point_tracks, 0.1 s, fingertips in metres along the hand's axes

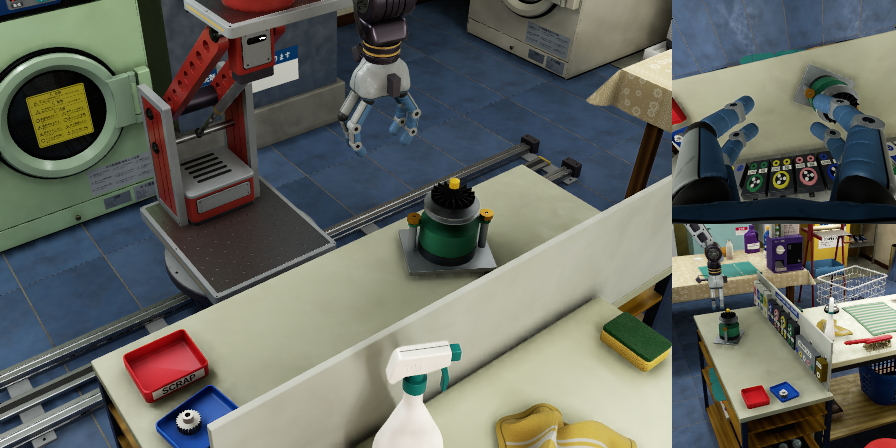R 72 -146 1249, 0 79 61, 90 -27 34, 65, tips 18 -41 147, 18 41 147, -18 41 147, -18 -41 147. Base. Camera 911, 0 -79 -61
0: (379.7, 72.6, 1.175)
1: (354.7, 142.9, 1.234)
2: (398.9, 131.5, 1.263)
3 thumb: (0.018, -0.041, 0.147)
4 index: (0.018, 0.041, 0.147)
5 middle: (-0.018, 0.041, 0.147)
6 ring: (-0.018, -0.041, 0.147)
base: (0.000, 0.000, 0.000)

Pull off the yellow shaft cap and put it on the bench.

0: (410.5, 75.8, 1.177)
1: (388.9, 144.3, 1.240)
2: (423.0, 135.9, 1.261)
3 thumb: (0.018, -0.030, 0.147)
4 index: (0.018, 0.030, 0.147)
5 middle: (-0.018, 0.030, 0.147)
6 ring: (-0.018, -0.029, 0.147)
